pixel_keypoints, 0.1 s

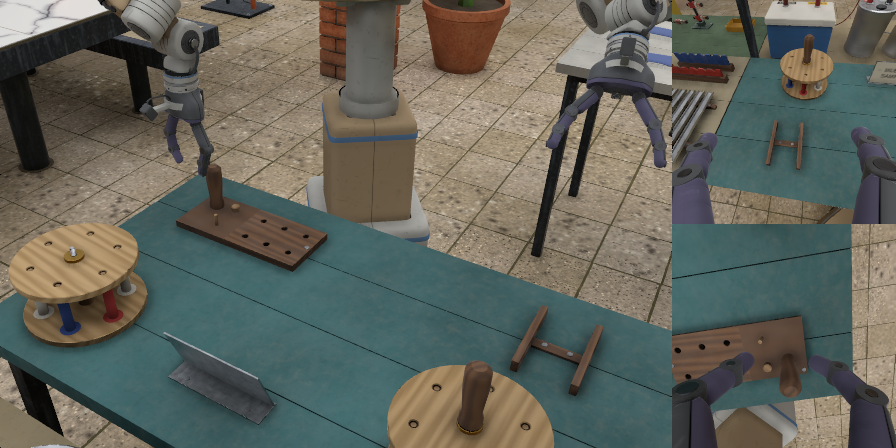R -275 -117 1279, -3 84 55, -74 -39 55, 53, tips 0 -37 146, 0 32 147. L 390 -109 987, -29 92 -25, -93 -21 30, 126, tips 0 74 146, 0 -74 147. Base. Camera 776, 0 -82 -57

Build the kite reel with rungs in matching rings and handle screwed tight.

R364309529381403533360389524t500503499i500496499 L782279500t500501500i500500500 B500500500
